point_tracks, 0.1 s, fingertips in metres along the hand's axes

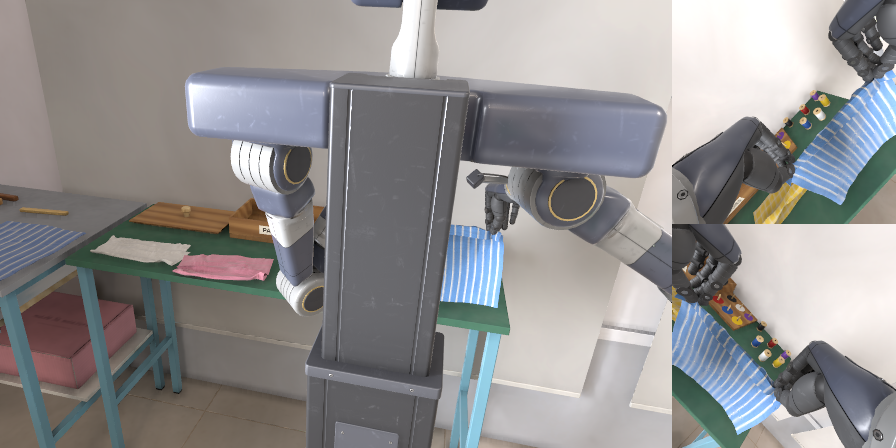R 334 5 1050, 1 82 58, -3 -58 82, 0, tips 14 37 123, 20 46 124, 4 45 125, -13 47 122, -28 49 109. L 151 -19 1088, 1 82 58, -47 51 -72, 0, tips 15 -35 123, 22 -46 124, 5 -45 124, -13 -47 122, -27 -48 110. Base. Camera 631, 4 -92 -40
0: (501.5, 176.5, 0.981)
1: (492.4, 228.1, 1.042)
2: (489.6, 222.6, 1.058)
3 thumb: (0.014, 0.037, 0.123)
4 index: (0.020, 0.046, 0.124)
5 middle: (0.004, 0.045, 0.125)
6 ring: (-0.013, 0.047, 0.122)
7 little: (-0.028, 0.049, 0.109)
10: (406.6, 166.7, 1.019)
11: (401.1, 216.7, 1.081)
12: (404.5, 212.2, 1.095)
13 thumb: (0.015, -0.035, 0.123)
14 index: (0.022, -0.046, 0.124)
15 middle: (0.005, -0.045, 0.124)
16 ring: (-0.013, -0.047, 0.122)
17 little: (-0.027, -0.048, 0.110)
base: (0.000, 0.000, 0.000)

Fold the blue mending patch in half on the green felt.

0: (501.3, 175.9, 0.986)
1: (492.3, 227.2, 1.047)
2: (489.6, 221.9, 1.064)
3 thumb: (0.017, 0.050, 0.118)
4 index: (0.020, 0.037, 0.120)
5 middle: (0.005, 0.042, 0.123)
6 ring: (-0.013, 0.048, 0.122)
7 little: (-0.027, 0.049, 0.109)
10: (407.0, 166.1, 1.024)
11: (401.5, 215.9, 1.086)
12: (404.8, 211.5, 1.100)
13 thumb: (0.016, -0.050, 0.118)
14 index: (0.020, -0.037, 0.120)
15 middle: (0.005, -0.042, 0.123)
